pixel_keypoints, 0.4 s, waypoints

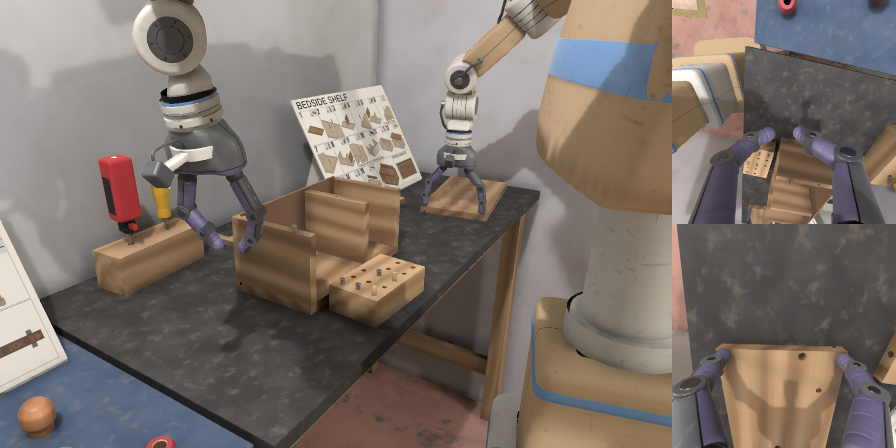R 280 -47 1253, 0 93 37, -89 -16 42, 122, tips 0 -69 145, 0 69 146. L -126 21 615, 13 86 50, -94 -6 35, 20, tips 0 19 146, 0 -18 147. Base. Camera 430, 0 -93 -36

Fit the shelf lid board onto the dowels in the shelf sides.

R613407479631485486589476472t500518503i500476504 L367384500381523499406526502t500500500i500500500 B500500500
